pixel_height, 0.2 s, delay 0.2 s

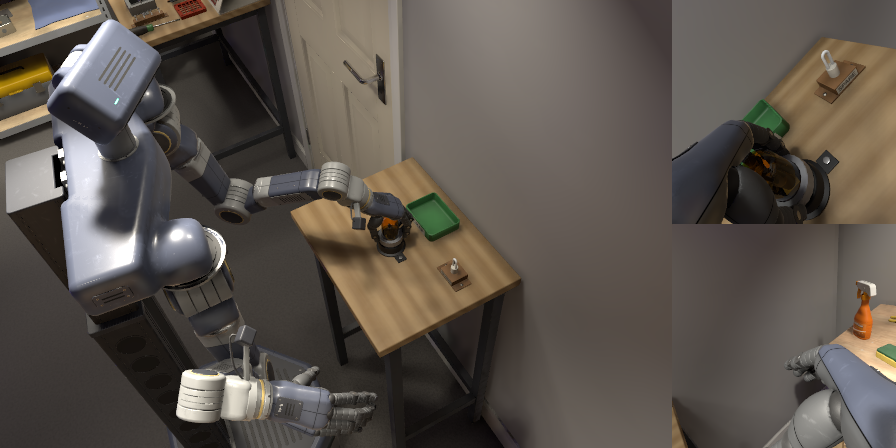R -89 946 440, 50 68 54, 81 -15 -56, 96, tips 15 -12 123, 21 106 124, 4 106 125, -13 107 122, -28 104 102. L 10 1152 919, -1 100 -1, -98 -1 -22, 49, tips 15 -17 124, 22 -82 126, 4 -81 126, -12 -75 122, -28 -77 109. Base. Camera 1197, -8 76 64, 99 10 0

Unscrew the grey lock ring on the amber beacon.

R341385251 L389233046501401500485t503461487i498525495m501515497r500500500l500500500 B500500500
